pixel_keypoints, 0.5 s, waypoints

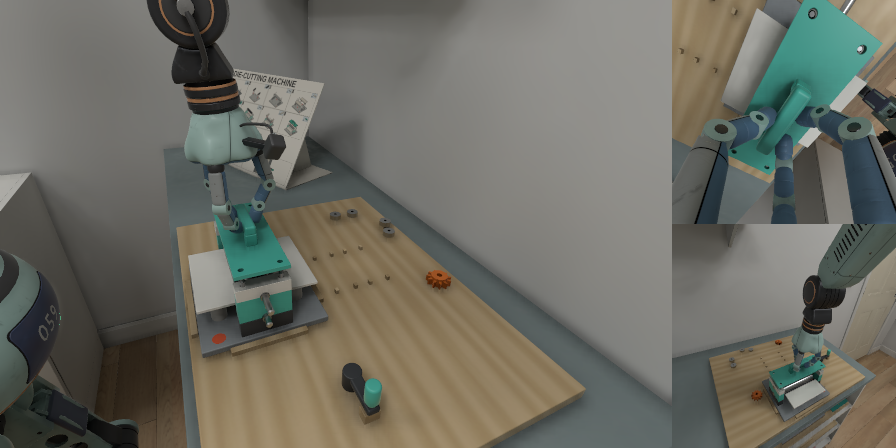R -134 -12 497, 6 85 53, -91 27 -32, 21, tips 0 -16 149, 17 10 147, -17 10 147. Base. Camera 1237, 3 -87 -49

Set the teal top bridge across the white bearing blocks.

R387375512415492506397500515t500514494i495489496m506488495 B500500500
